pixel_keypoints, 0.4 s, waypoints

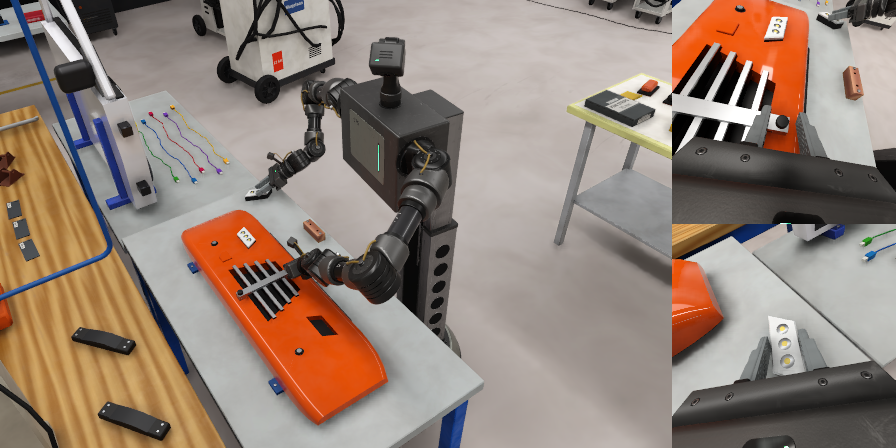R -313 -138 2283, -80 54 27, -16 -62 77, 39. L -140 130 1812, -42 6 90, 83 -38 41, 36. Base. Camera 1344, -4 -77 -63

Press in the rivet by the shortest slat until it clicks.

R445421499423448505422444492 L476554501468548500453558500 B500500499
